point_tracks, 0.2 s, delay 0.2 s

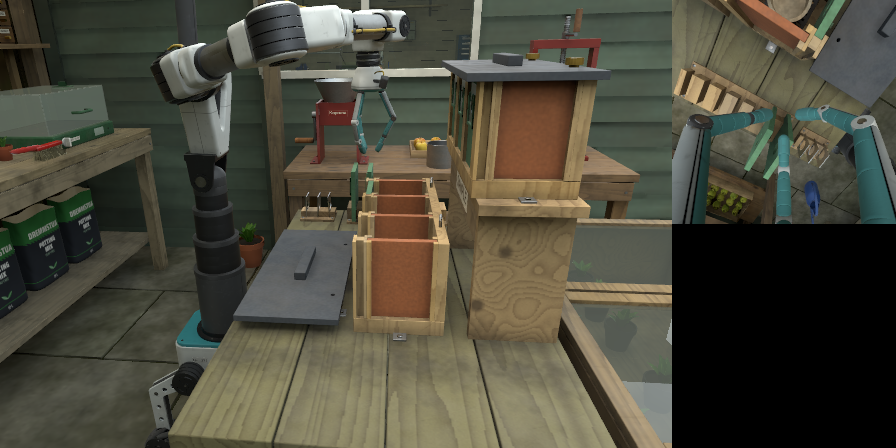R 86 -200 1253, 3 93 36, -99 -1 12, 33, tips 0 -23 200, 20 11 199, -20 11 200. Base. Camera 500, -2 -93 -36
0: (367.4, 99.5, 1.211)
1: (377.9, 146.5, 1.250)
2: (357.7, 146.6, 1.257)
3: (0.000, -0.023, 0.200)
4: (0.020, 0.011, 0.199)
5: (-0.020, 0.011, 0.200)
base: (0.000, 0.000, 0.000)

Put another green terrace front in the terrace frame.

0: (367.8, 106.2, 1.317)
1: (377.3, 149.3, 1.357)
2: (358.8, 149.4, 1.363)
4: (0.019, 0.011, 0.200)
